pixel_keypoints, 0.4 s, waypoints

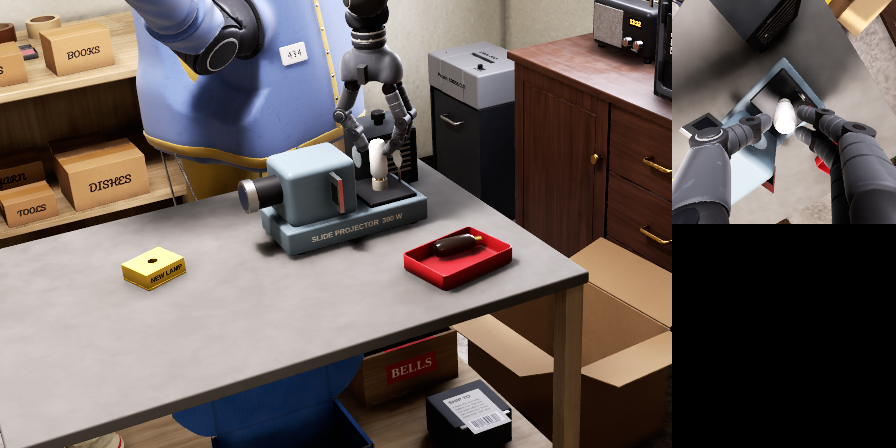R 71 -146 1855, 8 90 43, 92 9 -37, 31, tips 0 -27 177, 15 26 178, -15 26 178. Camera 824, -8 -90 -43

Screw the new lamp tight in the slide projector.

R533272498523370497554369500t500499500i500501500m500501500
